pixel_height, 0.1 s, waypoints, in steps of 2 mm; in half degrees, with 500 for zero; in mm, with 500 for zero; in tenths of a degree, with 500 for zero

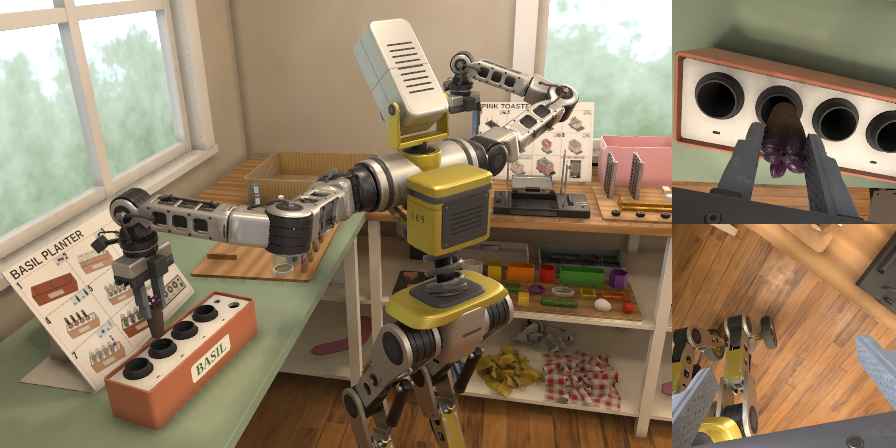R 345 465 1744, 0 100 0, 85 0 52, 110. L -390 581 1010, 0 100 1, 43 -1 90, 32. Base. Camera 1583, -2 39 92, 100 6 0

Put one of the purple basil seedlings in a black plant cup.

R459133559500500500500 L152305501499500500494 B494499508
